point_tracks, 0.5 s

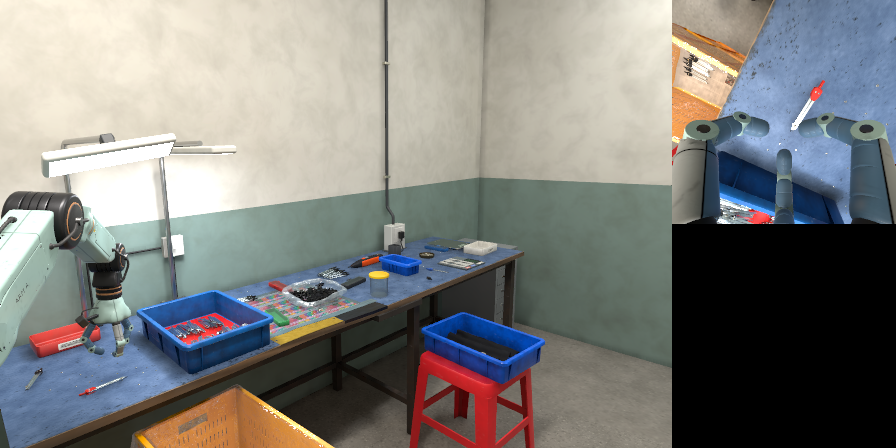R -578 334 1128, -1 99 12, -72 -9 69, 36, tips 0 -26 133, 22 13 132, -22 13 132. Base. Camera 622, -3 -98 -18
0: (108.9, 307.2, 1.113)
1: (115.4, 355.4, 1.108)
2: (107.6, 349.0, 1.147)
3: (0.000, -0.026, 0.133)
4: (0.022, 0.013, 0.132)
5: (-0.022, 0.013, 0.132)
base: (0.000, 0.000, 0.000)

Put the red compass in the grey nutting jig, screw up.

0: (88.1, 328.7, 1.122)
1: (97.2, 375.6, 1.123)
2: (89.8, 368.5, 1.161)
4: (0.022, 0.013, 0.133)
5: (-0.022, 0.013, 0.133)
